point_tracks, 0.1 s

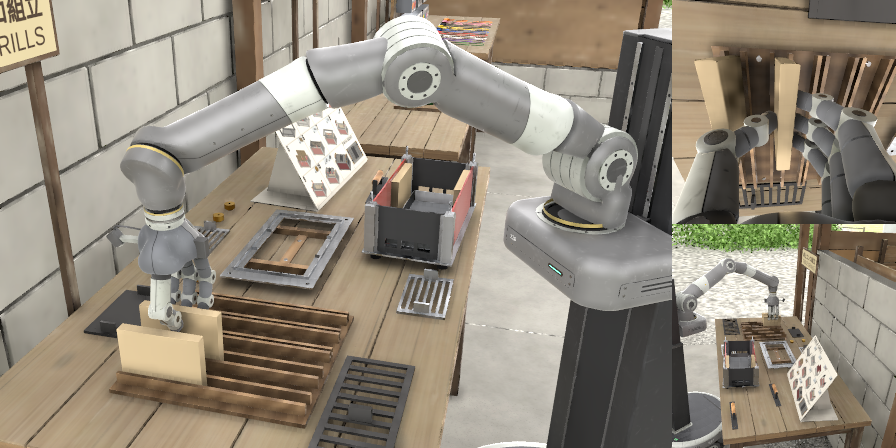R -259 149 1177, 1 87 49, 26 -48 84, 13, tips 0 -18 175, 30 18 177, 0 18 177, -30 18 178. Base. Camera 724, 1 -91 -41
0: (169.5, 250.9, 1.118)
1: (174.4, 318.4, 1.163)
2: (183.2, 306.8, 1.191)
3: (0.000, -0.018, 0.175)
4: (0.030, 0.018, 0.177)
5: (0.000, 0.018, 0.177)
6: (-0.030, 0.018, 0.178)
base: (0.000, 0.000, 0.000)

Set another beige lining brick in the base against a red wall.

0: (168.1, 237.3, 1.108)
1: (174.8, 303.6, 1.159)
2: (180.2, 296.7, 1.175)
3: (0.000, 0.007, 0.162)
4: (0.030, 0.003, 0.172)
5: (0.000, 0.005, 0.172)
6: (-0.030, 0.003, 0.172)
